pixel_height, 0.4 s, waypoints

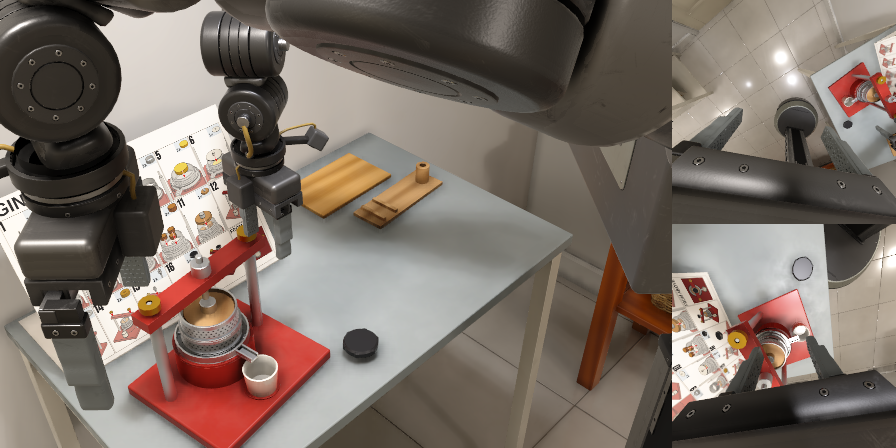R -112 659 829, 0 100 0, 68 0 -73, 60. L -167 390 391, 0 100 0, 1 0 100, 110. Base. Camera 909, -2 61 79, 100 2 0

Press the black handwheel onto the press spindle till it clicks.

R348276160500447499516 L115327518 B500500500
